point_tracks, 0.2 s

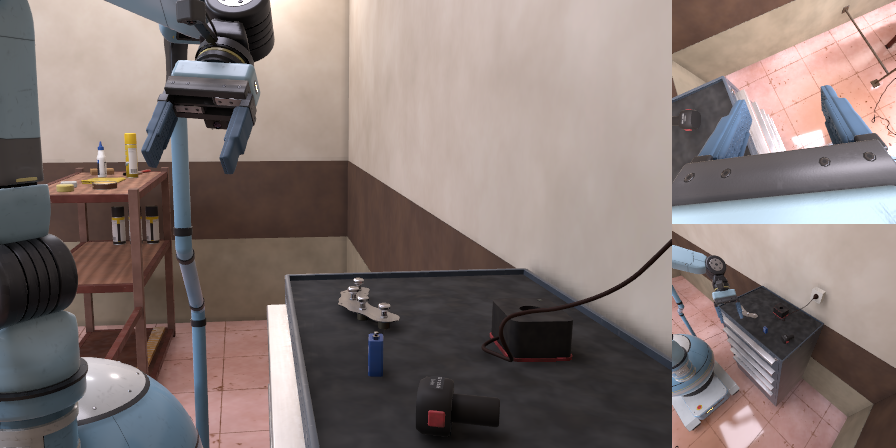R -158 -75 723, -17 82 -55, -98 -10 16, 77. Camera 318, 0 -98 -18
0: (218.4, 76.4, 0.789)
1: (232.1, 157.3, 0.715)
2: (147.4, 150.3, 0.731)

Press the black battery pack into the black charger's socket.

0: (238.0, 94.3, 0.767)
1: (268.9, 183.9, 0.707)
2: (177.5, 177.3, 0.706)
